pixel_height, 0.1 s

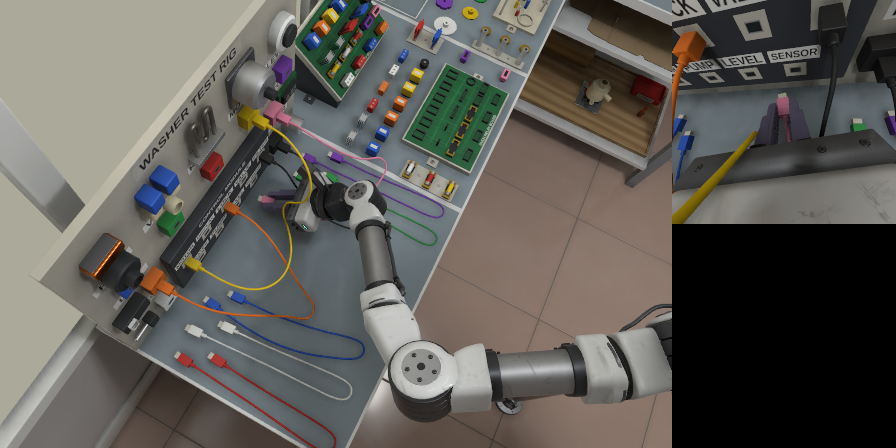R -39 1037 483, -78 58 25, 30 0 95, 16. Camera 1095, 8 92 39, 100 -9 0

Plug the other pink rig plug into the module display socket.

R293205084500502500484
